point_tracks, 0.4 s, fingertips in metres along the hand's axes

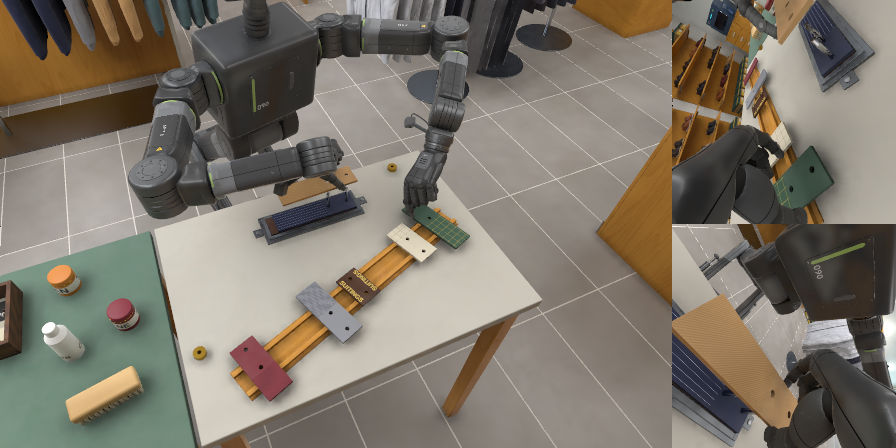R -2 -113 1093, 46 41 79, -39 -70 59, 34, tips 14 12 124, 14 77 125, 6 45 63, -10 43 56, -22 42 51. L 215 -48 1120, 23 80 56, 73 -52 44, 45, tips 15 -6 125, 15 -88 125, 7 -44 74, -10 -40 66, -21 -39 60. Base. Camera 872, 0 -65 -76
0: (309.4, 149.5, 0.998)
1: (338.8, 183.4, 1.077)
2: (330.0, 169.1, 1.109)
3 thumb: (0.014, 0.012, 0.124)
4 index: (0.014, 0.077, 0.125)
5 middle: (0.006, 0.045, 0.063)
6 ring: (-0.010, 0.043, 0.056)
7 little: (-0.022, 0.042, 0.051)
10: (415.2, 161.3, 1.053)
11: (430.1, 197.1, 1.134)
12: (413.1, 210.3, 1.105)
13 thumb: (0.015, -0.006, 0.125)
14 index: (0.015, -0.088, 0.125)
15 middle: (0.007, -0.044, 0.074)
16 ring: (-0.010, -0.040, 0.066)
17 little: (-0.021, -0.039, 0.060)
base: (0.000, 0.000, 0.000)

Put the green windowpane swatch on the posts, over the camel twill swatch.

0: (310.3, 161.1, 1.020)
1: (337.5, 191.5, 1.104)
2: (331.4, 181.3, 1.127)
3 thumb: (0.015, 0.035, 0.120)
4 index: (0.017, 0.055, 0.120)
7 little: (-0.021, 0.041, 0.051)
10: (415.1, 161.3, 1.053)
11: (430.0, 197.1, 1.134)
12: (413.0, 210.3, 1.105)
14 index: (0.015, -0.087, 0.125)
16 ring: (-0.010, -0.040, 0.065)
17 little: (-0.021, -0.039, 0.059)
